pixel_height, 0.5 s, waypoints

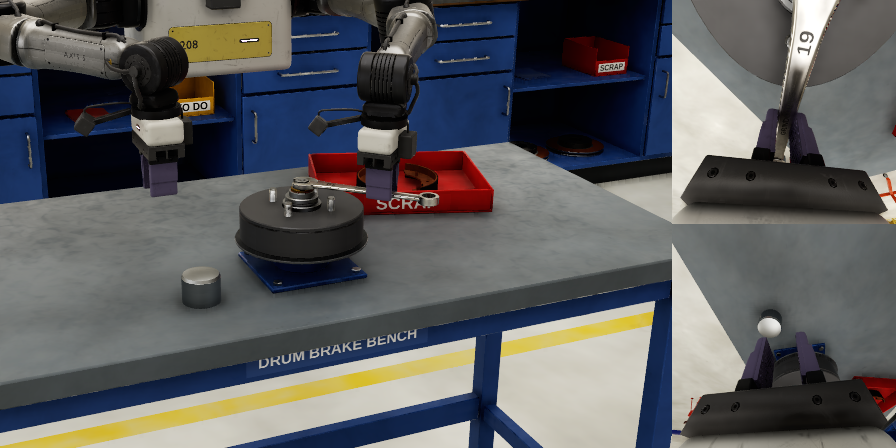R -248 504 1457, 0 100 0, -41 0 91, 30. L 78 533 1528, 0 100 2, 34 -2 94, 19. Base. Camera 682, 1 36 93, 100 -1 0

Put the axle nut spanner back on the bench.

R159182179500500500500 L384186151498496499481 B500500500
